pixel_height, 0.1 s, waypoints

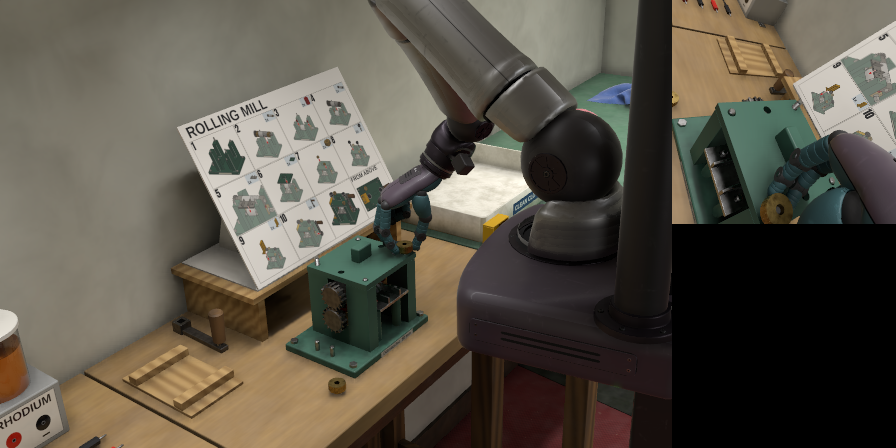R 74 641 1290, 0 100 -1, -100 0 -2, 18, tips 14 29 124, 24 63 125, 6 62 125, -10 41 57, -22 41 51. Camera 798, -3 42 91, 100 6 0

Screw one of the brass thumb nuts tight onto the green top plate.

R403243158501598500486t502514496i499494498m500495498r501499501l501499500
